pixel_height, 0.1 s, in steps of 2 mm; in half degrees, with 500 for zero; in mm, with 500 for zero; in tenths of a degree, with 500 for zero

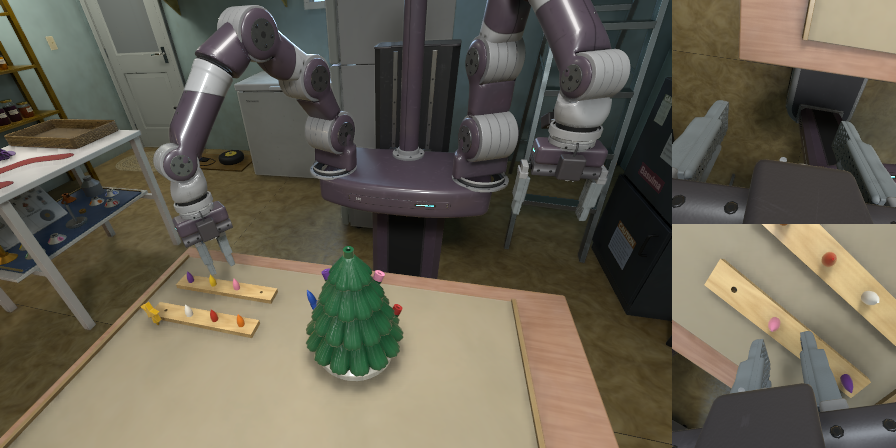R -277 453 550, 12 99 -9, -82 5 -56, 30. L 358 349 526, -1 100 0, -95 -1 30, 94. Base. Camera 1404, -4 56 83, 100 7 0

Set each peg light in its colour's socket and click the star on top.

R198260473506511508500 L547207527500500500500 B500500500
